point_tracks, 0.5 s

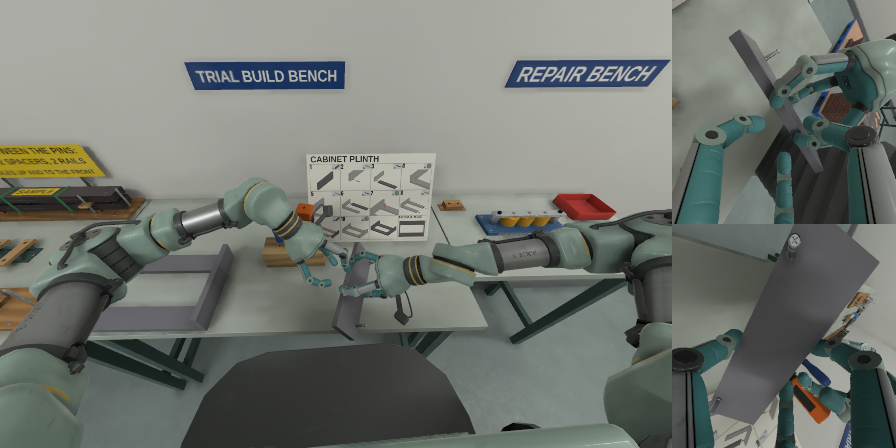R 42 144 561, -76 29 58, -60 -67 -44, 75, tips 0 -58 146, 33 22 146, -32 22 145. L -2 111 542, 60 66 45, 76 -30 -58, 50, tips 0 33 146, 29 -17 146, -29 -16 146. Base. Camera 622, 0 -70 -71
0: (395.6, 272.9, 0.490)
1: (362.0, 290.6, 0.582)
2: (340.5, 269.6, 0.540)
3: (0.000, -0.058, 0.146)
4: (0.033, 0.022, 0.146)
5: (-0.032, 0.022, 0.145)
10: (300.8, 237.5, 0.489)
11: (345.5, 266.2, 0.522)
12: (323.6, 271.4, 0.563)
13: (0.000, 0.033, 0.146)
14: (0.029, -0.017, 0.146)
15: (-0.029, -0.016, 0.146)
base: (0.000, 0.000, 0.000)

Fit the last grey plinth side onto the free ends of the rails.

0: (394.9, 272.7, 0.491)
1: (359.9, 288.9, 0.579)
2: (341.8, 271.3, 0.543)
3: (0.000, -0.040, 0.145)
4: (0.029, 0.010, 0.144)
5: (-0.029, 0.011, 0.144)
10: (301.6, 238.4, 0.491)
11: (346.0, 266.9, 0.524)
12: (324.1, 272.0, 0.565)
15: (-0.029, -0.017, 0.146)
